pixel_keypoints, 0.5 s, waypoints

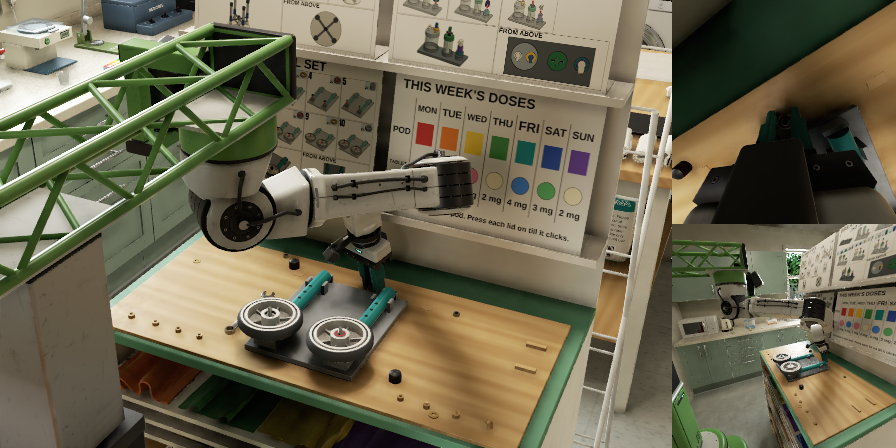R 81 127 1952, 16 78 60, 70 34 -63, 20. Base. Camera 1059, 1 -88 -47

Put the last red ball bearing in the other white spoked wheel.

R513488465518553463524558469 B500500500
